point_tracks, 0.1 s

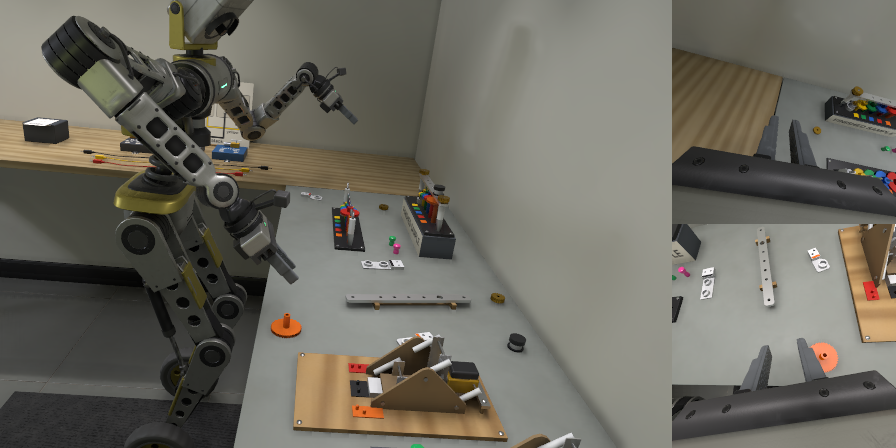R -89 90 945, 56 71 43, 20 39 -90, 37. L 58 -347 1637, 72 63 30, 6 38 -92, 17. Base. Camera 535, 10 -92 -37
0: (248.6, 225.6, 0.894)
1: (286.8, 262.9, 0.971)
2: (290.1, 277.0, 0.920)
10: (326.2, 92.7, 1.600)
11: (352.9, 119.3, 1.620)
12: (351.9, 117.3, 1.654)
base: (0.000, 0.000, 0.000)

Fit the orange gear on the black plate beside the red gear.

0: (236.3, 243.2, 0.868)
1: (277.8, 282.8, 0.938)
2: (277.1, 298.5, 0.886)
10: (326.3, 92.7, 1.600)
11: (352.9, 119.3, 1.620)
12: (351.9, 117.3, 1.654)
